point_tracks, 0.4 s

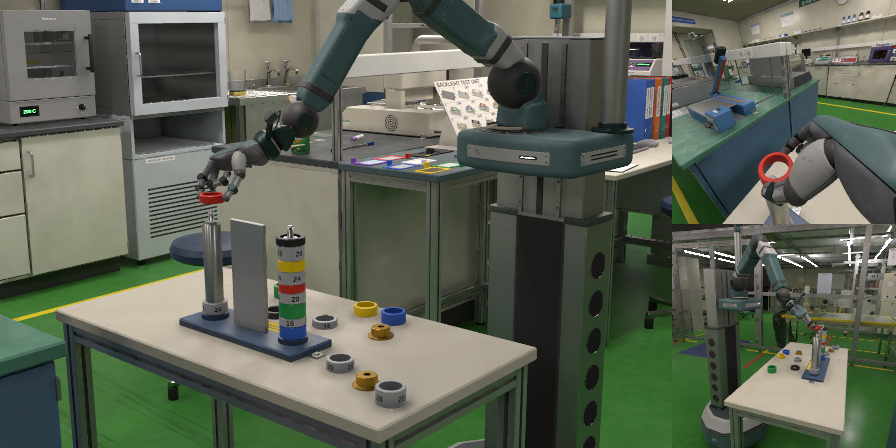R -241 -59 1790, -30 83 -47, -90 -8 44, 28, tips 15 16 124, 15 75 125, 6 44 63. Base. Camera 593, -1 -98 -22
0: (234.3, 145.2, 1.847)
1: (222.9, 193.8, 1.780)
2: (202.4, 192.2, 1.801)
3: (0.015, 0.016, 0.124)
4: (0.015, 0.075, 0.125)
5: (0.006, 0.044, 0.063)
base: (0.000, 0.000, 0.000)

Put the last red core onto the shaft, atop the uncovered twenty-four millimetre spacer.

0: (231.3, 146.5, 1.839)
1: (217.5, 195.5, 1.775)
2: (203.1, 194.4, 1.790)
3: (0.015, 0.027, 0.123)
4: (0.016, 0.066, 0.125)
